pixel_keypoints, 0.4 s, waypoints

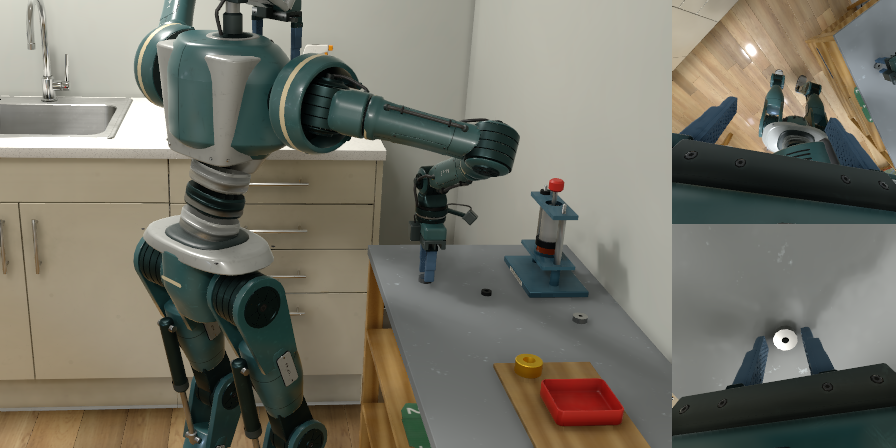R 197 103 1951, -3 93 35, 11 36 -93, 42. L -132 -381 1986, -4 93 36, 72 27 -64, 110. Base. Camera 1626, 4 -93 -36

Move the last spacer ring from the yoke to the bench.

R638419498632490498634506498 L440160500 B500500500
